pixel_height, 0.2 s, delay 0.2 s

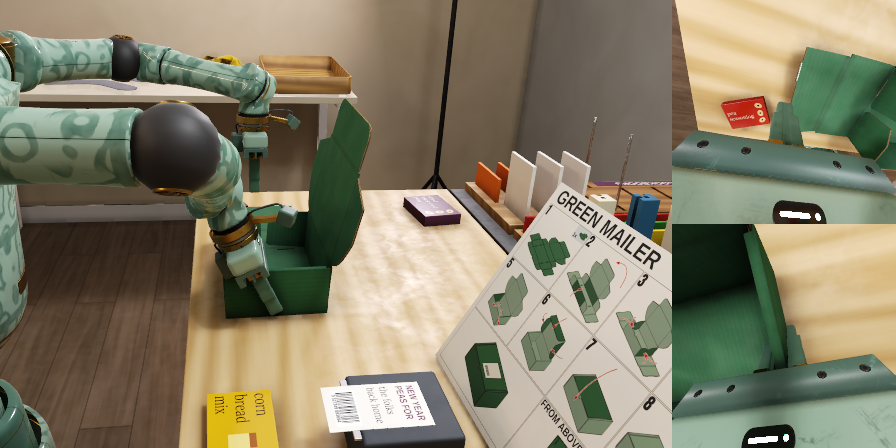R -75 520 907, 42 91 7, 17 0 -99, 10. L -151 474 1315, 1 100 -6, 18 -6 -98, 0. Base. Camera 542, 2 39 92, 100 -4 0

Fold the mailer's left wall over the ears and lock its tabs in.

R274312005500500496499 L255203033499500500501 B500500500
